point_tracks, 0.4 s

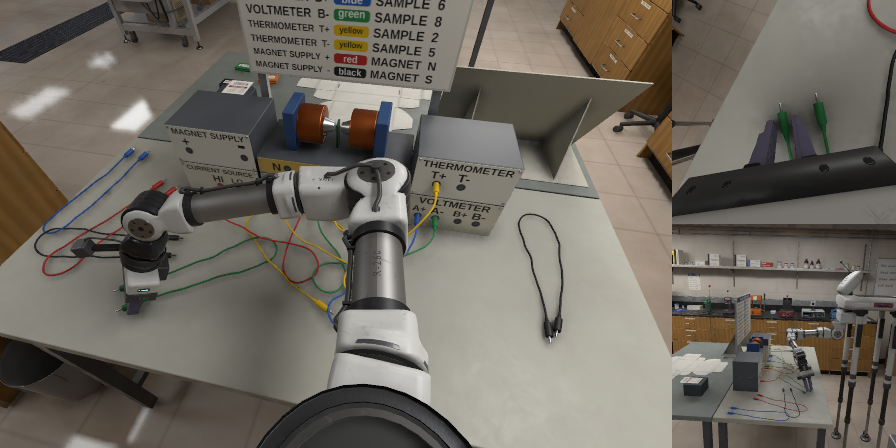R -395 152 641, -44 74 51, -44 -67 59, 22. Base. Head 12 49. Camera 597, 0 -66 -75
0: (140.5, 258.9, 0.580)
1: (132.7, 310.0, 0.629)
2: (131.0, 292.4, 0.654)
base: (0.000, 0.000, 0.000)
head: (0.209, 0.849)

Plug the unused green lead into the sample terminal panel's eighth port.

0: (140.7, 259.3, 0.581)
1: (132.5, 305.5, 0.636)
2: (131.6, 297.2, 0.648)
head: (0.211, 0.847)
